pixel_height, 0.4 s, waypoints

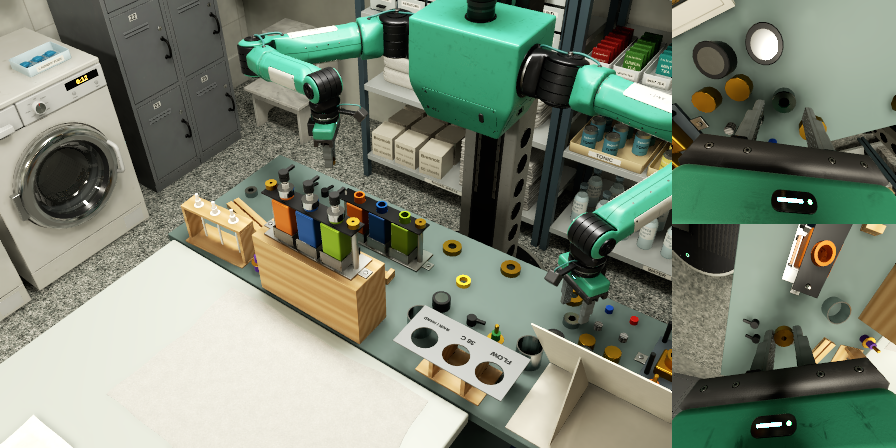R -82 976 1392, 1 100 -1, -17 -1 -99, 24. L 438 1114 983, 0 100 0, -35 0 94, 52. Base. Camera 1162, -5 65 76, 100 7 0

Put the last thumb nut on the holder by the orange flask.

R334160195500425500492 L574307048 B500500500
